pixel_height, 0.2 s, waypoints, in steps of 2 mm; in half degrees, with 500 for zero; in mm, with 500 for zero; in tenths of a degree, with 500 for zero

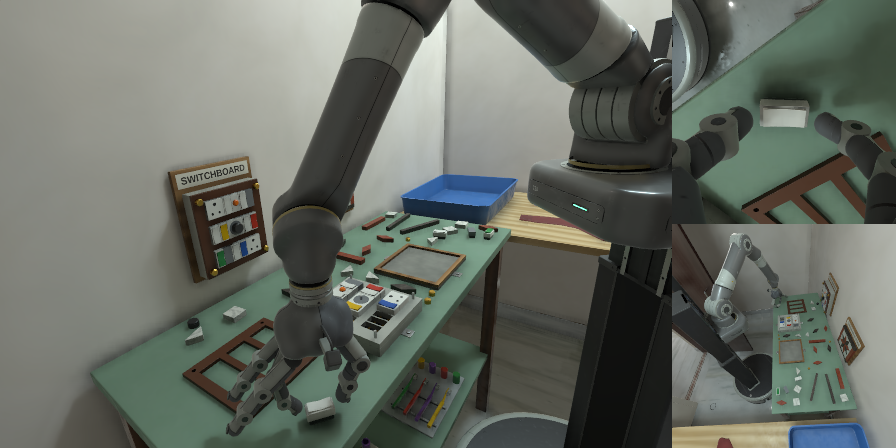R -59 425 419, -3 100 -1, -96 -4 -26, 53, tips 0 -39 176, 30 124 157, 0 37 178, -30 125 157. Base. Camera 1291, -2 33 94, 100 8 0

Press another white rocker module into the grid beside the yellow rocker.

R318401428500501500501t500499500i500500500m500500500r500500500
